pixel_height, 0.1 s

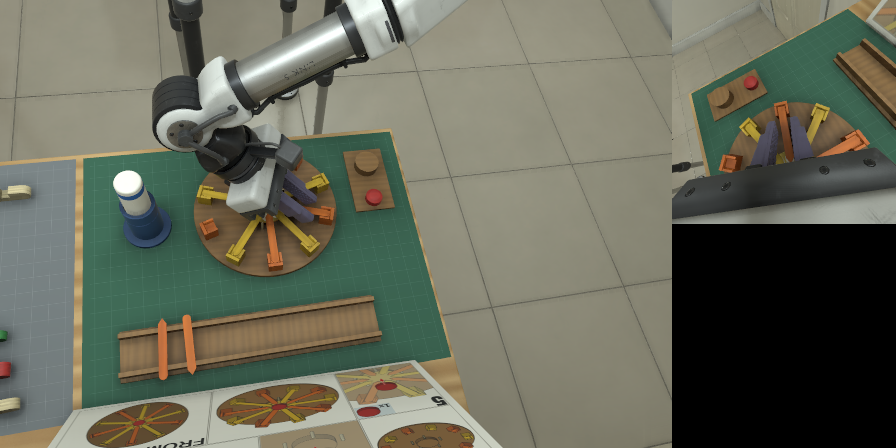R 38 660 341, 65 75 -8, -12 0 -99, 19. Camera 694, 11 90 43, 99 -12 0

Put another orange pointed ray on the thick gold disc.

R298204058500509500500
